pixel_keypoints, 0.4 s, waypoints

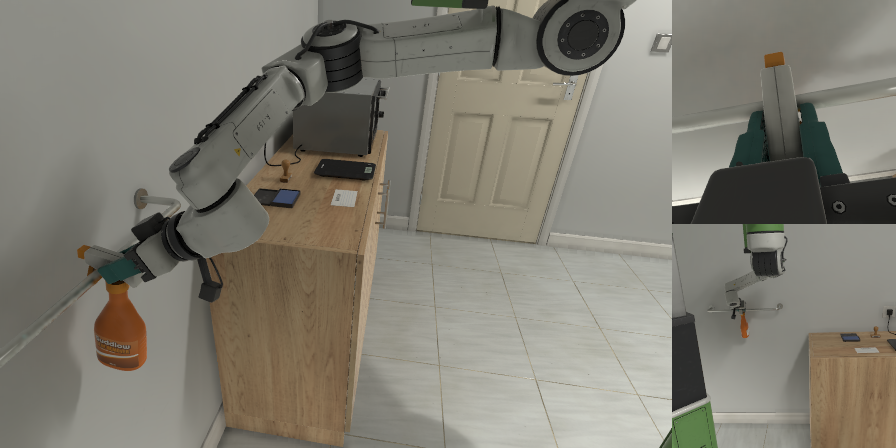R -333 64 641, -88 33 35, 17 -46 87, 28. Camera 584, 4 -88 -47

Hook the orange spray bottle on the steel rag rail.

R340525501267585482297544520
